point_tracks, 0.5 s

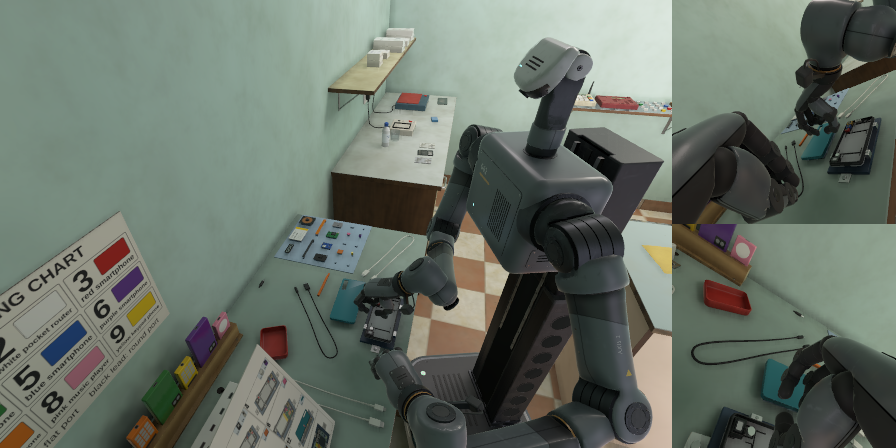R 101 246 971, -7 80 60, -86 -35 37, 4, tips 17 32 108, 25 61 109, 6 44 74, -13 40 66. L 118 317 749, -8 47 88, 40 82 -40, 0, tips 16 -41 123, 24 -52 125, 6 -51 124, -13 -52 121. Base. Camera 1687, -3 -80 -60
0: (377.4, 281.4, 0.899)
1: (375.2, 313.6, 0.966)
2: (367.4, 309.7, 0.975)
3: (0.017, 0.032, 0.108)
4: (0.025, 0.061, 0.109)
5: (0.006, 0.044, 0.074)
6: (-0.013, 0.040, 0.066)
10: (404.4, 364.9, 0.643)
11: (392.5, 375.8, 0.745)
12: (388.2, 366.5, 0.753)
13: (0.016, -0.041, 0.123)
14: (0.024, -0.052, 0.125)
15: (0.006, -0.051, 0.124)
16: (-0.013, -0.052, 0.121)
base: (0.000, 0.000, 0.000)

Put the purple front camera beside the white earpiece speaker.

0: (378.0, 274.5, 0.884)
1: (375.7, 307.5, 0.952)
2: (367.9, 303.7, 0.961)
4: (0.025, 0.062, 0.109)
10: (404.2, 364.8, 0.643)
11: (392.4, 375.8, 0.745)
12: (388.0, 366.4, 0.753)
13: (0.016, -0.044, 0.122)
14: (0.024, -0.050, 0.124)
15: (0.006, -0.050, 0.124)
